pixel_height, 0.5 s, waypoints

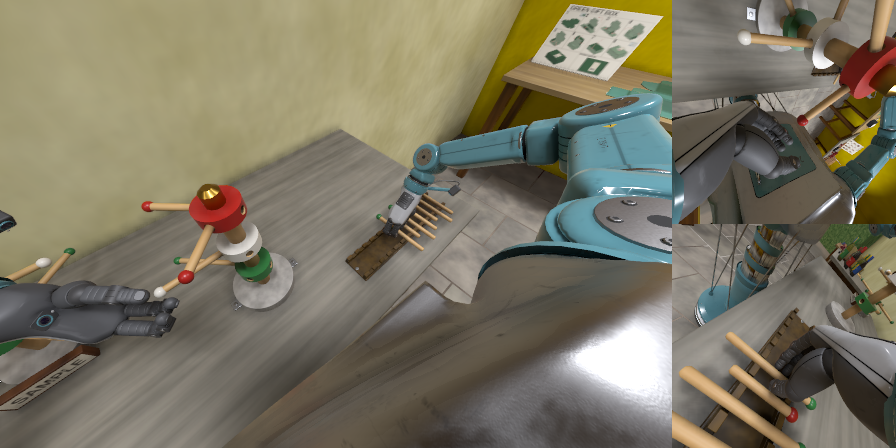R 187 554 397, 8 99 7, -73 11 -67, 17, tips 15 30 124, 21 63 125, 4 63 126. L -204 250 78, 97 -26 2, -26 -96 6, 20, tips 15 -29 124, 21 -64 126, 4 -64 125. Base. Head -36 53. Camera 584, 0 80 60, 100 0 0

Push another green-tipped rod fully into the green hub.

R397229030500500500483t501504500i500492500m500494499 L162347260500500500501t500500500i500500500m500500500 B500500499
